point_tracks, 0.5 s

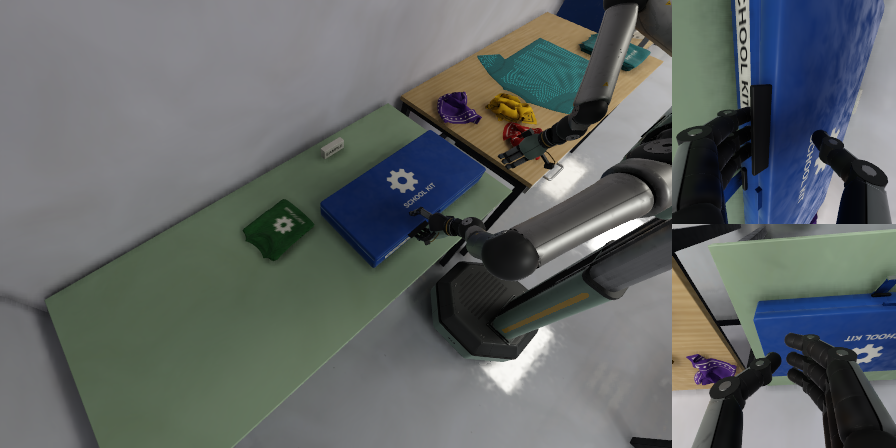R 635 -242 1120, -30 20 93, -75 55 -36, 5, tips 0 -12 145, 23 10 146, 0 10 146, -23 10 147. L 305 -4 1137, -49 -9 87, -44 -83 -34, 64, tips 0 41 145, 23 -40 147, 0 -40 147, -23 -40 147. Base. Camera 1053, 3 -52 -85
0: (536.1, 143.2, 1.008)
1: (508.3, 156.1, 1.125)
2: (504.6, 159.3, 1.116)
3: (0.000, -0.012, 0.145)
4: (0.023, 0.010, 0.146)
5: (0.000, 0.010, 0.146)
6: (-0.023, 0.010, 0.147)
10: (441.4, 224.9, 1.033)
11: (412.0, 212.6, 1.123)
12: (419.9, 231.1, 1.151)
13: (0.000, 0.041, 0.145)
14: (0.023, -0.040, 0.147)
15: (0.000, -0.040, 0.147)
16: (-0.023, -0.040, 0.147)
base: (0.000, 0.000, 0.000)

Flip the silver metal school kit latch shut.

0: (536.2, 143.2, 1.008)
1: (508.3, 156.1, 1.125)
2: (504.6, 159.3, 1.116)
5: (0.000, 0.011, 0.146)
10: (451.7, 229.6, 1.026)
11: (420.6, 214.7, 1.112)
12: (429.3, 236.3, 1.147)
13: (0.000, 0.049, 0.145)
14: (0.023, -0.048, 0.147)
15: (0.000, -0.048, 0.147)
16: (-0.023, -0.048, 0.147)
